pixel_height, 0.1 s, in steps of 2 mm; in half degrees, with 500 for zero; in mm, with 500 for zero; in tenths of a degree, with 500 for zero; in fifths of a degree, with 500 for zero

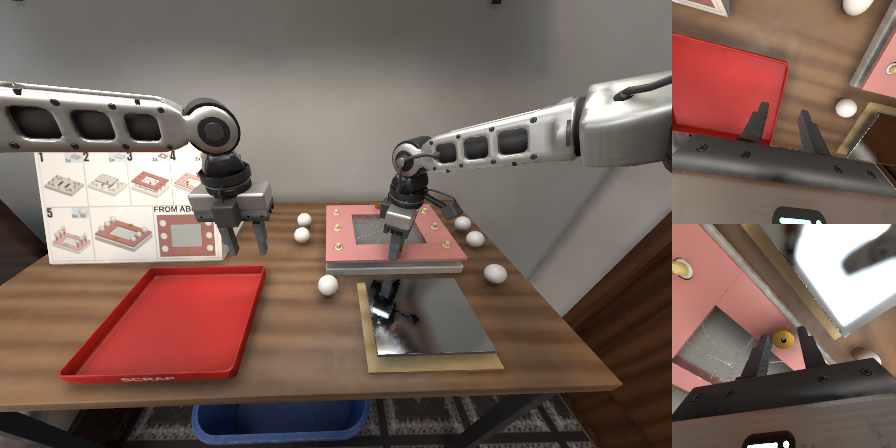R 137 338 381, 0 100 0, -46 -1 -89, 38. L -161 274 310, 0 100 0, 100 0 3, 42. Base. Head 6 36. Camera 1176, 0 58 81, 100 0 0

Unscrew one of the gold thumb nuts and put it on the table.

R395247419500506500500 L248246451 B500500500
